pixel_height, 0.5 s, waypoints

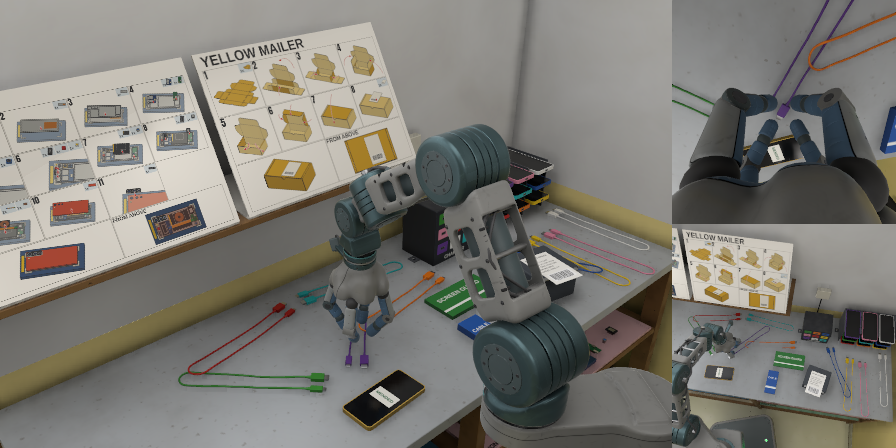R 32 778 1039, -1 99 12, 95 5 -31, 32, tips 0 -25 158, 25 0 157, 0 26 158, -26 0 157. Base. Camera 854, -1 47 88, 100 1 0

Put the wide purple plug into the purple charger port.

R363325077500544505500t500500500i500500500m500500500r500500500 B500500500
